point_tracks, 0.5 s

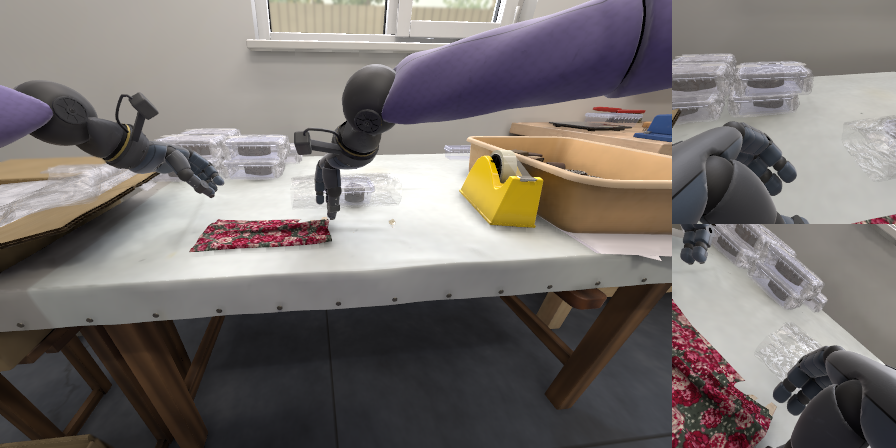R -14 -36 444, -10 86 50, -24 -51 83, 41, tips 16 12 105, 26 68 107, 7 68 107. L -234 -70 460, 61 64 46, 21 43 -88, 30, tips 16 -18 105, 26 -63 106, 7 -63 106. Head -6 27. Camera 988, 0 -89 -47
0: (333.5, 133.4, 0.385)
1: (331.1, 210.6, 0.419)
2: (324.0, 195.8, 0.469)
3: (0.016, 0.012, 0.105)
4: (0.026, 0.068, 0.107)
5: (0.007, 0.068, 0.107)
10: (147.7, 133.1, 0.405)
11: (206.3, 189.3, 0.438)
12: (212.7, 181.5, 0.482)
13: (0.016, -0.018, 0.105)
14: (0.026, -0.063, 0.106)
15: (0.007, -0.063, 0.106)
head: (-0.098, 0.480)

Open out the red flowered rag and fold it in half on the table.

0: (323.2, 154.9, 0.403)
1: (323.6, 227.6, 0.435)
2: (318.8, 212.3, 0.487)
3: (0.017, 0.012, 0.105)
4: (0.026, 0.068, 0.106)
10: (147.7, 133.0, 0.405)
11: (206.3, 189.4, 0.437)
12: (212.7, 181.4, 0.482)
13: (0.016, -0.018, 0.106)
